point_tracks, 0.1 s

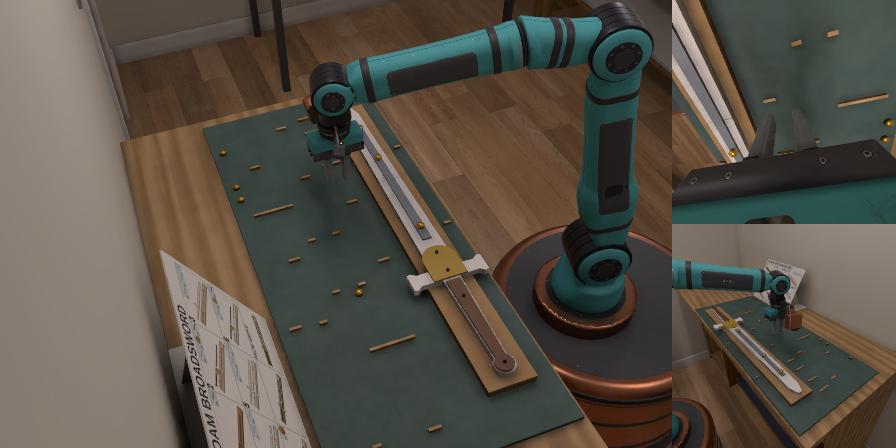R 4 -104 1631, 6 71 70, -94 27 -20, 25. Base. Camera 1167, -5 -71 -70
0: (333.6, 130.7, 1.547)
1: (346.6, 172.4, 1.635)
2: (327.1, 177.8, 1.626)
base: (0.000, 0.000, 0.000)

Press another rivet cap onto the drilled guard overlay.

0: (307.7, 121.2, 1.577)
1: (323.7, 161.9, 1.667)
2: (300.1, 168.2, 1.656)
